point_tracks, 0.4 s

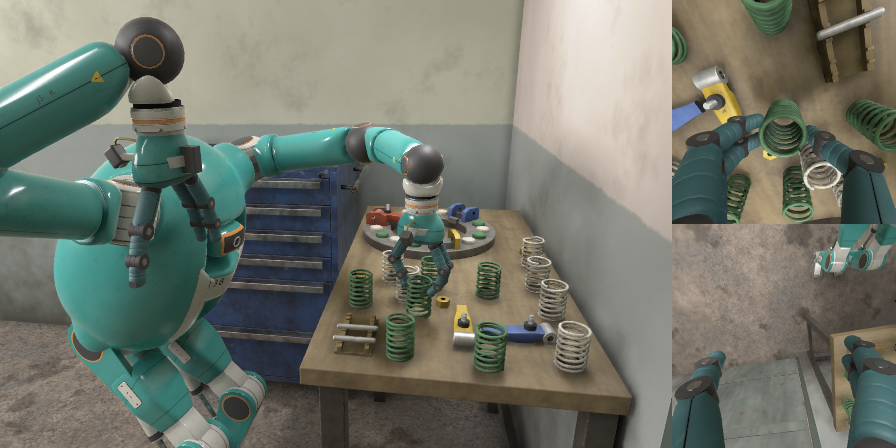R -200 33 612, 2 95 32, 29 -31 91, 126, tips 0 -75 146, 12 74 147, -12 74 147. L 162 115 949, 3 95 31, -84 -15 52, 41, tips 0 29 145, 12 -29 147, -12 -28 146. Base. Camera 1287, -2 -95 -31
0: (163.0, 154.4, 0.574)
1: (136.9, 272.7, 0.545)
2: (206.6, 230.7, 0.678)
3: (0.000, -0.075, 0.146)
4: (0.012, 0.074, 0.147)
5: (-0.012, 0.074, 0.147)
10: (420.0, 223.8, 0.911)
11: (403.9, 279.1, 0.964)
12: (433.0, 285.7, 0.933)
13: (0.000, 0.029, 0.145)
14: (0.012, -0.029, 0.147)
15: (-0.012, -0.028, 0.146)
base: (0.000, 0.000, 0.000)

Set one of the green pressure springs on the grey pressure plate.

0: (162.7, 154.3, 0.574)
1: (136.7, 272.6, 0.546)
2: (206.4, 230.6, 0.678)
10: (422.4, 176.0, 0.923)
11: (409.1, 234.4, 0.970)
12: (432.2, 237.1, 0.952)
13: (0.000, 0.009, 0.138)
14: (0.012, -0.012, 0.142)
15: (-0.012, -0.012, 0.142)
